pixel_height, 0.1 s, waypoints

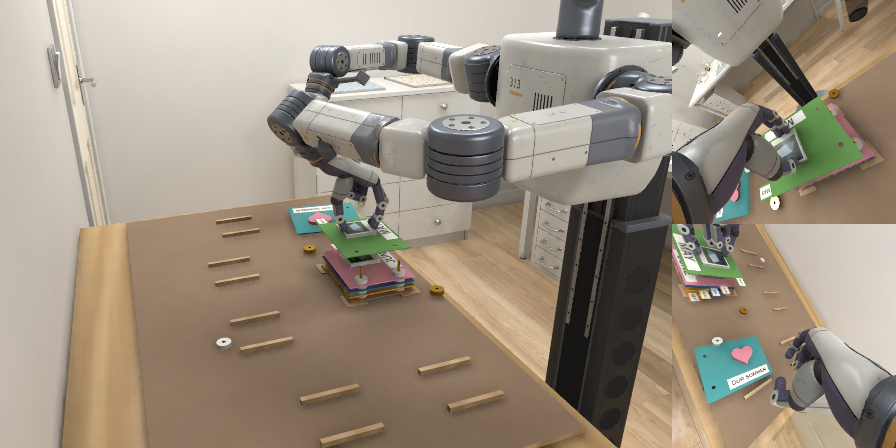R -66 372 1280, -1 100 0, -58 -1 -81, 19, tips 17 23 107, 17 71 107, 6 43 74, -10 40 66, -22 39 59. L 33 408 984, 0 100 0, -94 0 -35, 41, tips 15 -20 124, 24 -75 125, 6 -77 125, -10 -43 56, -22 -42 51. Base. Camera 518, -1 39 92, 100 2 0

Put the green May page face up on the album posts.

R308156147500500500501t500500500i500500500m500500500r500500500l500500500 L361229101500501500485t501488498i500505499m500508498r500500500l501501500 B500501500
